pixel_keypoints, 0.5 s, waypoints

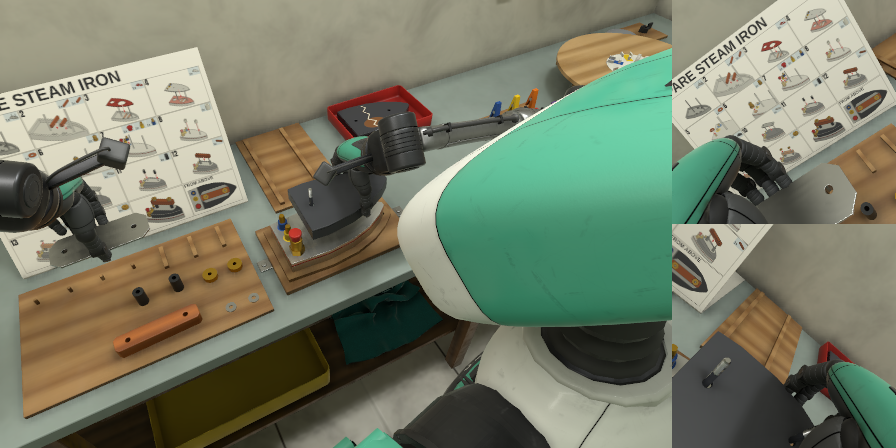R 31 -58 785, 3 59 81, -43 -72 54, 79, tips 16 0 125, 24 97 125, 6 92 125, -10 43 56, -22 42 51. L -316 16 604, 10 63 77, 46 66 -60, 47, tips 14 -16 124, 21 -78 125, 4 -78 125, -14 -78 122, -28 -75 109. Base. Camera 655, -2 -67 -75

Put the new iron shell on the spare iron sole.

R517388523527486525507437514t502544494i499478500m500478496r500499500l500500500 L213420499268537506263498492t501482497i500510499m499505499r500502500l500500500 B500500500
